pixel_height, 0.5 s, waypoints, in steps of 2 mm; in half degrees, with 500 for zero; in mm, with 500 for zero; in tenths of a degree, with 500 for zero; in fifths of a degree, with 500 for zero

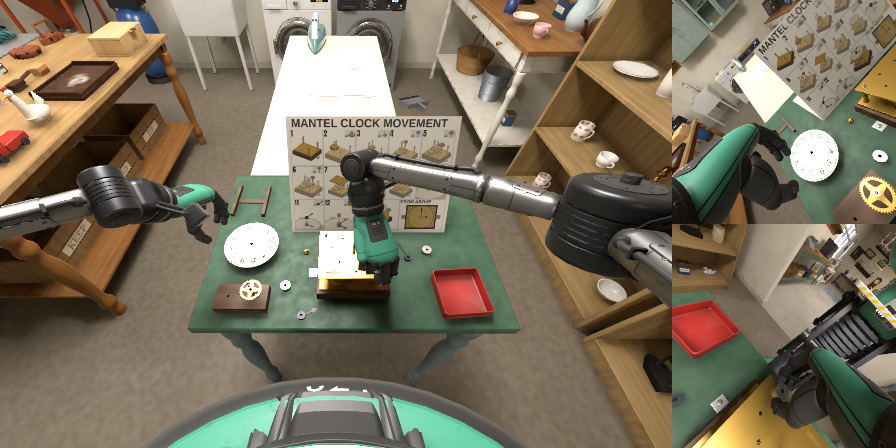R 88 516 291, -1 100 0, 30 1 -95, 18, tips 16 30 124, 24 63 125, 7 63 125, -10 43 56, -22 42 51. L -252 457 350, -1 100 0, -25 0 -97, 36, tips 15 -21 124, 23 -72 125, 6 -72 125, -10 -40 66, -22 -40 60. Base. Head 0 52. Camera 1488, 0 78 62, 100 0 0

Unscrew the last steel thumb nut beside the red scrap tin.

R377265490500500500485t500513496i499494498m500495497r500500500l500500500 L212227516500500500499t500500500i500500499m500500500r500500500l500500500 B500500500 E500500
